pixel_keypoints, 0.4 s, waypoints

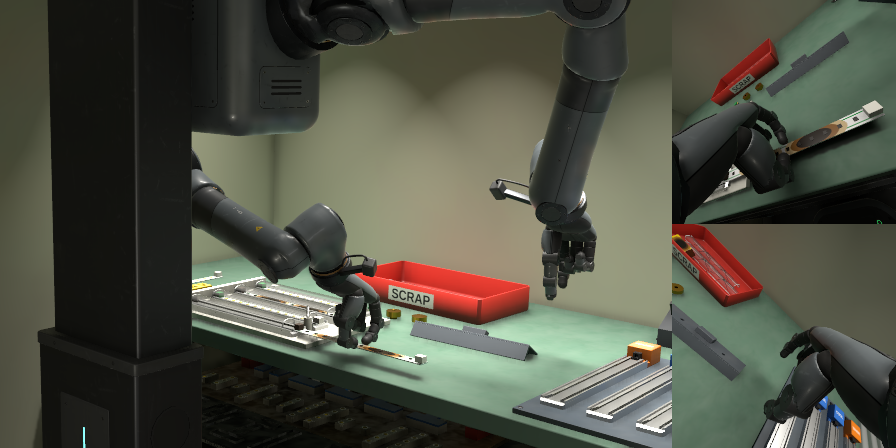R 349 95 1540, -3 99 16, 52 -12 85, 46, tips 17 4 122, 27 89 124, 6 44 74, -13 40 67. L 33 195 1573, -3 99 14, -50 11 -86, 3, tips 17 -32 107, 25 -61 109, 6 -44 65, -13 -41 58. Base. Camera 1331, 2 -99 -16

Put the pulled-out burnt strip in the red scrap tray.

R727476500715596501728585499t500500500i501499500m500500499r500501499 L527572496522685498527681495t501497499i500504498m500500500r500500500 B500500500
